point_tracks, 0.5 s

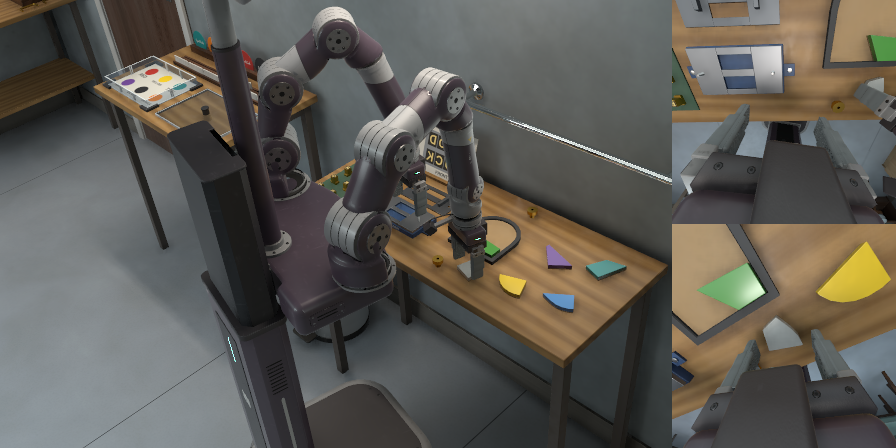R 314 93 1794, 13 79 60, 37 52 -77, 75. L 181 -58 1867, 12 79 60, 48 48 -73, 94. Base. Camera 1226, -13 -79 -60
0: (465.6, 222.5, 1.722)
1: (457.0, 251.3, 1.830)
2: (477.2, 273.7, 1.757)
10: (404.7, 158.8, 1.795)
11: (420.8, 210.3, 1.826)
12: (395.6, 189.0, 1.909)
base: (0.000, 0.000, 0.000)

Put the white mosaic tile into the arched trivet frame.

0: (465.8, 227.2, 1.730)
1: (457.7, 256.5, 1.835)
2: (476.2, 277.2, 1.769)
10: (404.8, 158.8, 1.795)
11: (420.9, 210.3, 1.826)
12: (395.6, 189.0, 1.909)
